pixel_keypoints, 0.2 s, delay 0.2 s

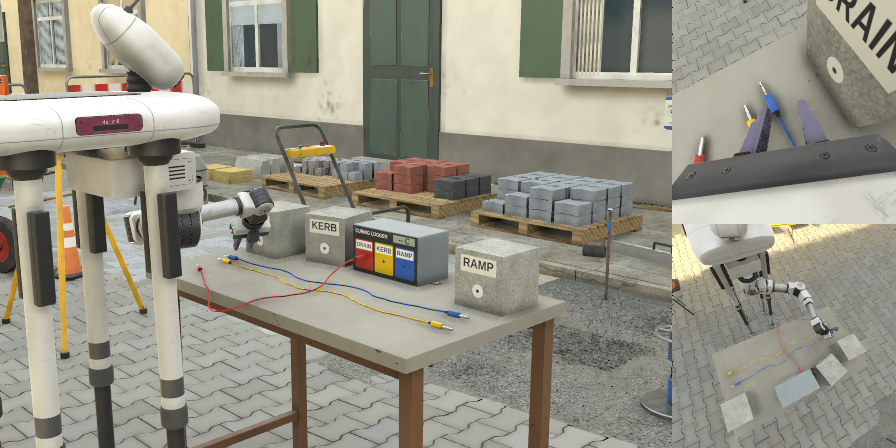R -286 64 2609, -30 58 76, 89 -10 43, 36. Base. Camera 1440, -1 -98 -20

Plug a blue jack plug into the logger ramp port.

R410500511389536506404532509
